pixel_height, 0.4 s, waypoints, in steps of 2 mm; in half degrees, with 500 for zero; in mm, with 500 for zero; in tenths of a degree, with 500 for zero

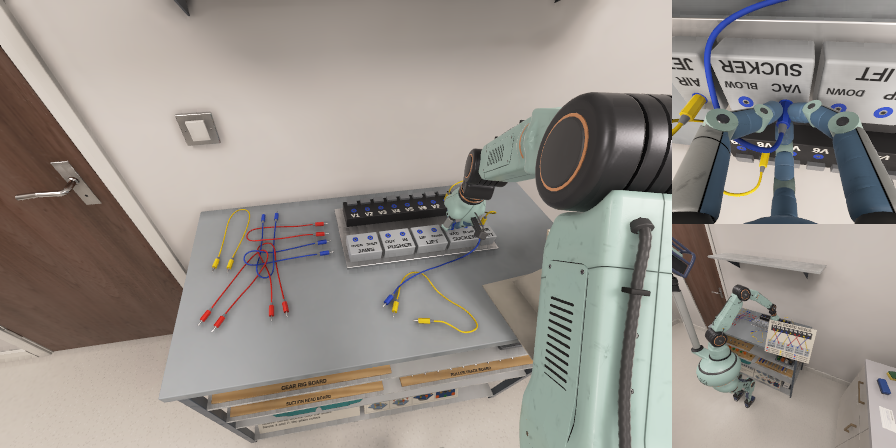R 330 597 553, 8 96 27, -93 -2 36, 7, tips 0 -10 146, 8 8 146, -10 7 146. Base. Camera 1523, 0 73 68, 100 0 0

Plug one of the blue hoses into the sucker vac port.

R452223462499500500501t500511493i485488488m516490488 B500500500
